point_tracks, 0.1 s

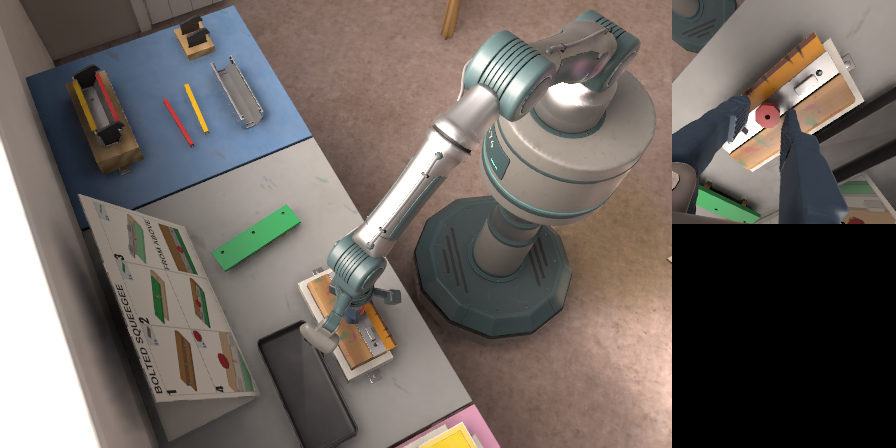R 33 181 1255, -1 48 88, -47 78 -42, 42. Base. Camera 2111, 1 -47 -88
0: (353.4, 291.2, 1.149)
1: (358.6, 301.1, 1.268)
2: (344.2, 327.3, 1.242)
base: (0.000, 0.000, 0.000)

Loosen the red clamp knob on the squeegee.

0: (349.2, 287.7, 1.153)
1: (360.4, 302.8, 1.267)
2: (334.4, 318.9, 1.250)
